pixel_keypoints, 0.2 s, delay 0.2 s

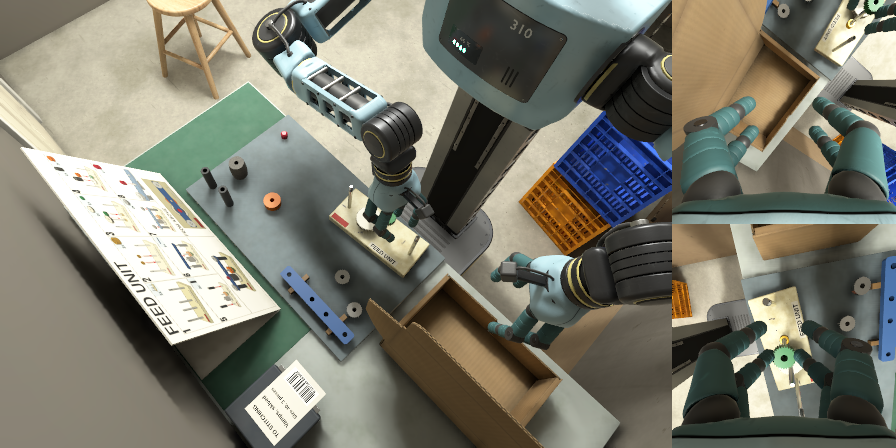R 110 -3 790, 14 58 80, -83 51 -23, 35, tips 19 -25 131, 19 26 131, -19 19 132, -19 -18 132. L 246 114 607, -25 34 91, 19 -90 39, 58, tips 19 37 131, 19 -37 131, -19 -38 131, -19 38 131. Base. Camera 847, 1 -40 -92

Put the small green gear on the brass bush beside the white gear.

R555434506571485506544510505i500500500m500483494r500517493 L733592500671577502670662499t500500500i500500500m500501500 B500500500
